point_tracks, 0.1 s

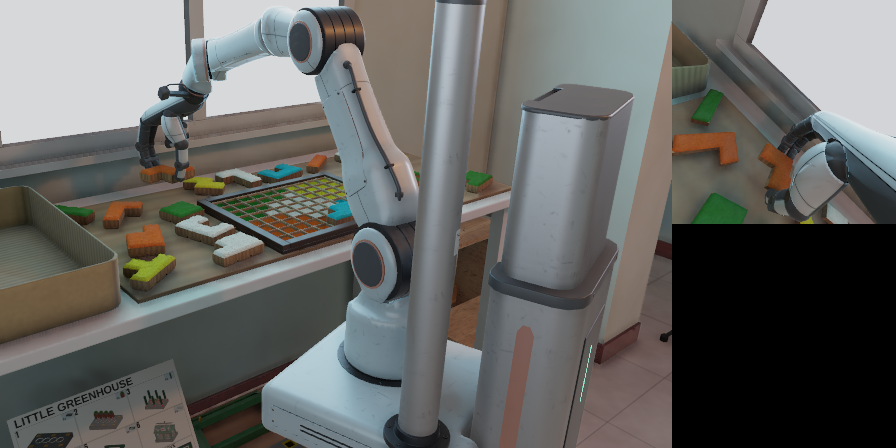R -387 -125 1563, -3 93 37, -80 -24 54, 63, tips 21 23 176, 34 107 178, 9 107 178, -14 58 84, -30 58 76. Base. Camera 570, 4 -93 -37
0: (161.5, 115.9, 1.518)
1: (177.3, 171.7, 1.541)
2: (152.9, 164.3, 1.586)
3: (0.021, 0.023, 0.176)
4: (0.034, 0.107, 0.178)
5: (0.009, 0.107, 0.178)
6: (-0.014, 0.058, 0.084)
7: (-0.030, 0.058, 0.076)
base: (0.000, 0.000, 0.000)

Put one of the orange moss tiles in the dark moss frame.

0: (161.5, 115.8, 1.519)
1: (175.0, 170.9, 1.545)
2: (155.0, 164.9, 1.582)
3: (0.022, 0.044, 0.173)
4: (0.033, 0.096, 0.176)
5: (0.009, 0.096, 0.175)
6: (-0.015, 0.059, 0.081)
7: (-0.030, 0.059, 0.073)
